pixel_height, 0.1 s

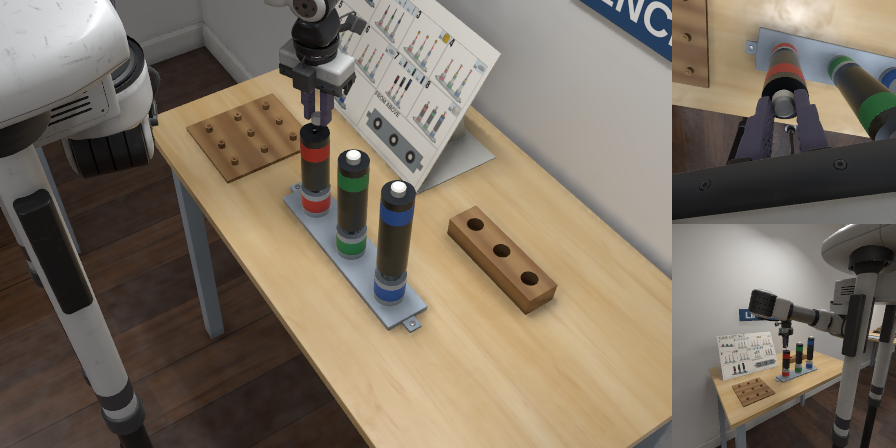R -25 846 979, 0 100 0, 84 0 -54, 21. Base. Camera 1074, 0 75 66, 100 0 0

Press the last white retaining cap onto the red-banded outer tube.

R315116225500500500479 B500500500
